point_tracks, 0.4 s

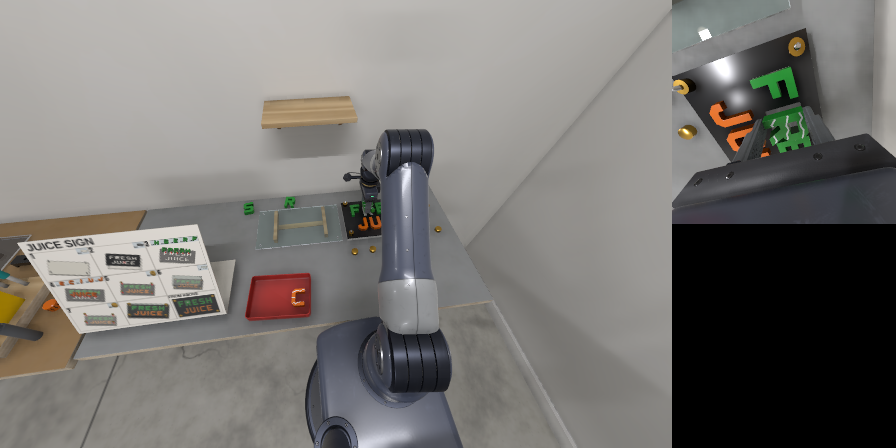R 124 -81 937, 0 61 79, -13 -79 60, 55. Base. Head -8 52. Camera 749, 0 -61 -79
0: (368.1, 182.2, 0.842)
1: (366.6, 210.5, 0.915)
2: (362.9, 197.3, 0.960)
base: (0.000, 0.000, 0.000)
head: (-0.139, 0.909)

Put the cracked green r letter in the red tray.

0: (358.8, 184.9, 0.789)
1: (357.8, 214.2, 0.863)
2: (354.8, 201.1, 0.905)
head: (-0.138, 0.909)
